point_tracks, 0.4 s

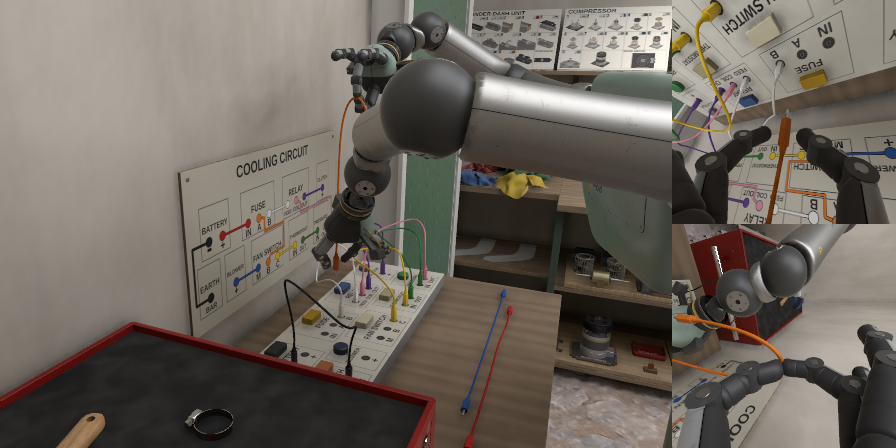R 36 -223 942, -37 64 -67, -17 -76 -63, 0, tips 0 -9 129, 23 77 145, 0 5 132, -23 78 145. L 1 68 1047, -21 64 73, -85 24 -46, 24, tips 0 22 145, 23 -102 129, 0 -20 147, -23 -102 130. Base. Camera 544, 1 -96 -29
0: (377.0, 65.9, 1.023)
1: (356.3, 101.3, 0.948)
2: (354.6, 90.9, 0.936)
3: (0.000, -0.009, 0.129)
4: (0.023, 0.077, 0.145)
5: (0.000, 0.005, 0.132)
6: (-0.023, 0.078, 0.145)
10: (350.1, 217.8, 0.959)
11: (326.0, 261.0, 1.037)
12: (345.2, 254.8, 1.058)
13: (0.000, 0.022, 0.145)
14: (0.023, -0.102, 0.129)
15: (0.000, -0.020, 0.147)
16: (-0.023, -0.102, 0.130)
base: (0.000, 0.000, 0.000)

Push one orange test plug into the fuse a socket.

0: (376.9, 65.8, 1.022)
1: (356.1, 101.3, 0.947)
2: (354.4, 90.9, 0.935)
3: (0.000, -0.001, 0.124)
4: (0.023, 0.078, 0.145)
5: (0.000, -0.011, 0.122)
10: (348.8, 216.5, 0.961)
11: (324.7, 259.6, 1.039)
12: (343.9, 253.4, 1.060)
13: (0.000, 0.021, 0.145)
14: (0.023, -0.101, 0.130)
15: (0.000, -0.021, 0.146)
16: (-0.023, -0.103, 0.130)
